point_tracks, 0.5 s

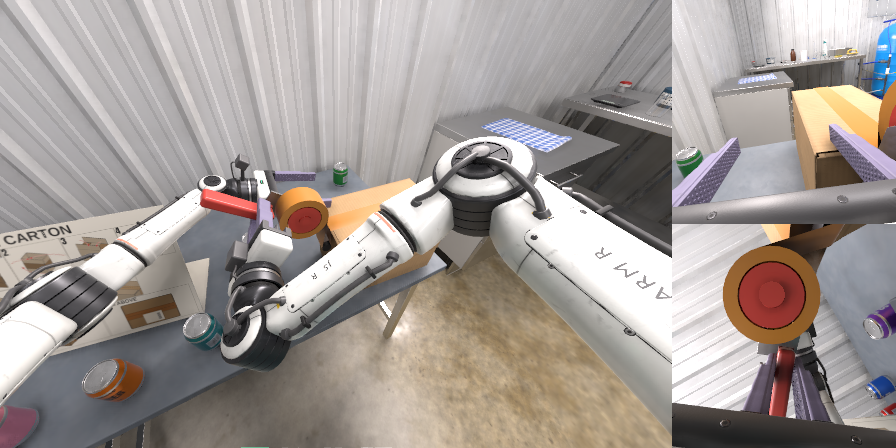R -154 -27 455, -24 -62 75, -56 72 41, 22. L -50 -98 628, 91 -9 40, 36 64 -68, 128. Base. Head 0 46. Camera 1365, 0 -70 -71
0: (258.4, 252.0, 0.365)
1: (263.8, 202.1, 0.447)
2: (255.0, 217.4, 0.464)
10: (273.6, 189.2, 0.581)
11: (326.0, 203.2, 0.578)
12: (309.9, 174.9, 0.679)
base: (0.000, 0.000, 0.000)
head: (-0.001, 0.798)

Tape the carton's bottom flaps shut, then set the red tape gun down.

0: (281.6, 230.3, 0.355)
1: (280.3, 189.9, 0.444)
2: (273.7, 196.7, 0.449)
10: (274.2, 192.2, 0.587)
11: (325.7, 208.1, 0.589)
12: (309.8, 178.1, 0.686)
